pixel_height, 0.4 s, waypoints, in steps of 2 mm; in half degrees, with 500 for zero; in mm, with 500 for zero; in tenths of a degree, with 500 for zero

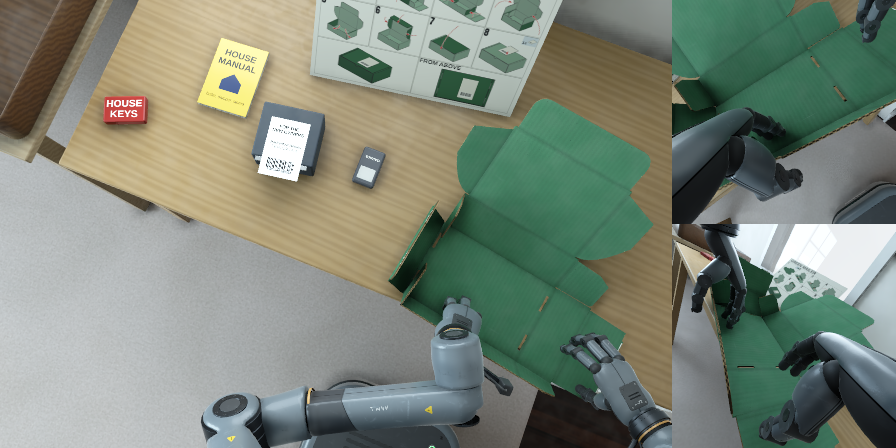R 436 1069 -93, -24 95 21, -28 -28 92, 68, tips 17 4 124, 27 87 125, 6 91 125, -16 90 121. L 219 1086 -47, -8 93 -36, -40 -36 -85, 62, tips 24 -32 124, 29 -106 123, 6 -116 122, -18 -107 121. Base. Camera 1888, 0 99 16, 100 0 0

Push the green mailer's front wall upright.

R571350411470499489487t500506500i500496500m500493500r500493500 L449343396495499503497t500500500i500500500m500505502r500500500 B500500500
